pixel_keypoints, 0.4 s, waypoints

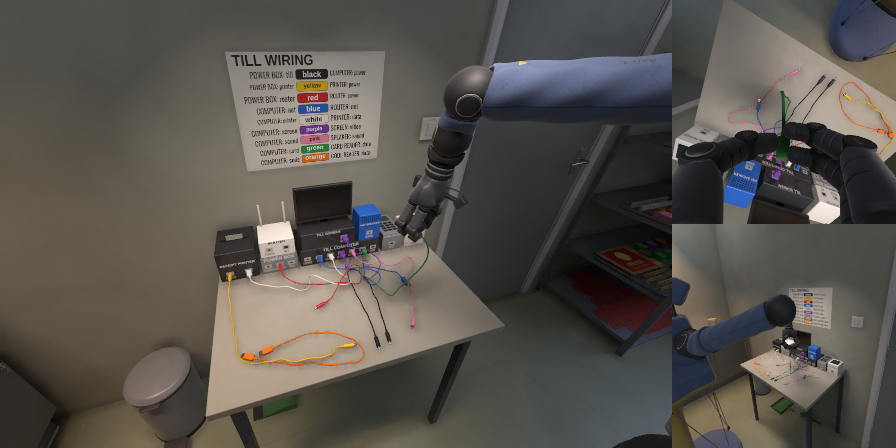R 214 24 729, -11 77 62, -76 34 -55, 6, tips 0 -17 159, 15 8 162, -15 15 161. Base. Head -17 32. Camera 1501, 0 -84 -54

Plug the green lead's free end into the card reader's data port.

R624490630612534614608536627t500516490i500485491m500487493 B500500500
